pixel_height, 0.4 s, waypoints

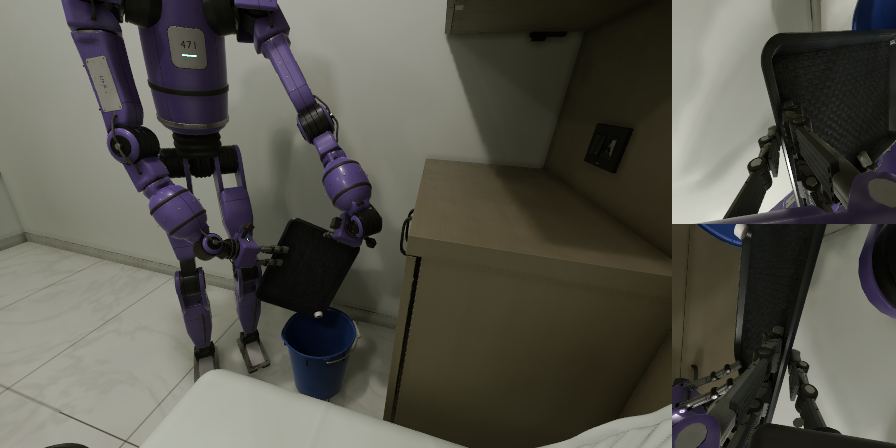R -185 525 937, 72 39 58, -56 -16 81, 15. L 14 452 952, -32 52 79, -28 74 -61, 11. Camera 593, 1 40 92, 100 -3 0

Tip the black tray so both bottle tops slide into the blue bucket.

R276251078508508497485 L332232159508508497489
